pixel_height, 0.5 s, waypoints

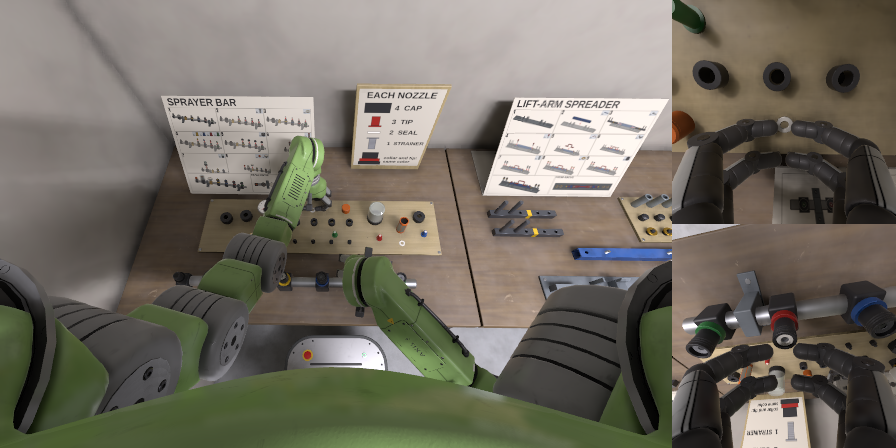R 68 682 224, 6 92 40, -99 0 15, 19, tips 18 -18 131, 18 17 131, -18 15 130, -18 -15 130. L -75 796 470, -1 100 0, -100 -1 2, 12, tips 18 14 130, 18 -14 130, -18 -10 129, -18 10 129. Base. Head 0 63. Camera 802, 0 89 45, 100 0 0

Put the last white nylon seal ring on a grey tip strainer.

R375249113486404495501t500500499i500500499m500502500r500499500 L313209043500500500488t500496498i500506498m500503499r500498499 B500500500
